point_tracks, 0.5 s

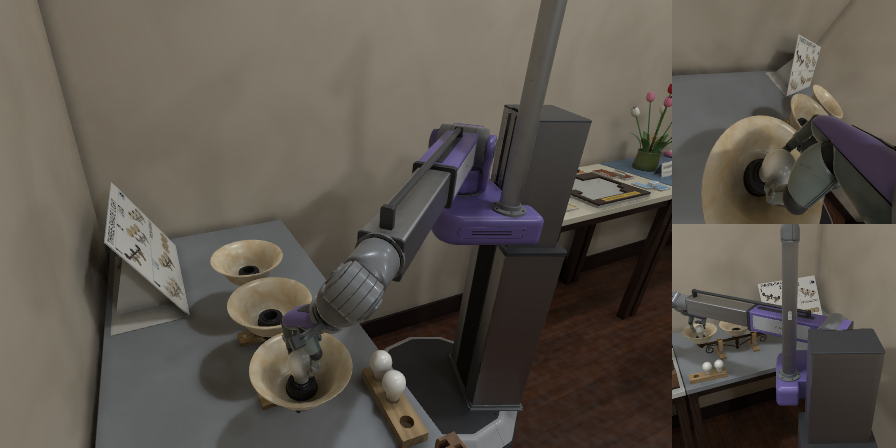R -62 238 721, -1 90 44, -65 -35 68, 21, tips 16 18 122, 15 75 123, 7 32 70, -8 28 64, -17 31 56. Base. Camera 726, 1 -90 -44
0: (297.8, 303.2, 0.668)
1: (306.6, 365.2, 0.708)
2: (293.1, 352.1, 0.735)
3: (0.016, 0.018, 0.122)
4: (0.015, 0.075, 0.123)
5: (0.007, 0.032, 0.070)
6: (-0.008, 0.028, 0.064)
7: (-0.017, 0.031, 0.056)
base: (0.000, 0.000, 0.000)

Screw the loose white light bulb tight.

0: (297.6, 303.3, 0.668)
1: (311.6, 361.7, 0.715)
2: (288.1, 355.2, 0.728)
3: (0.015, 0.014, 0.122)
4: (0.015, 0.080, 0.123)
7: (-0.017, 0.031, 0.057)
